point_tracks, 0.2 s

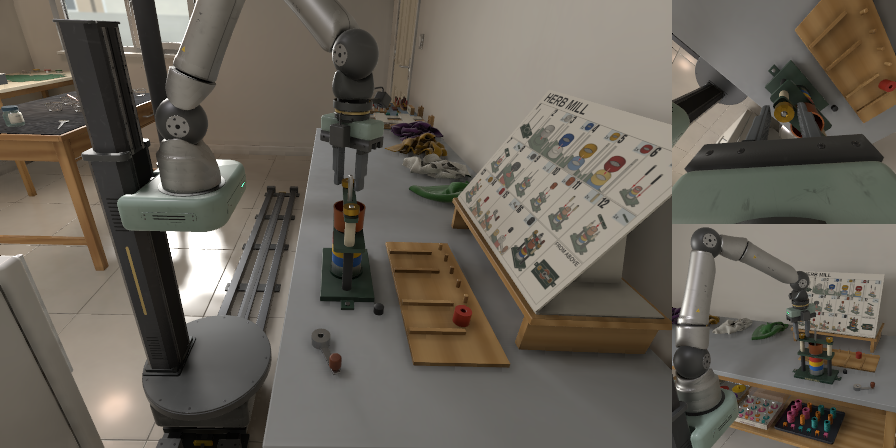R 25 -84 710, -3 88 47, 78 31 -54, 38. Base. Camera 1240, 3 -88 -47
0: (351.1, 117.1, 0.654)
1: (336.1, 176.3, 0.725)
2: (360.0, 183.8, 0.694)
base: (0.000, 0.000, 0.000)

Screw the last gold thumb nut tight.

0: (351.0, 117.1, 0.654)
1: (333.1, 178.7, 0.714)
2: (362.7, 181.3, 0.706)
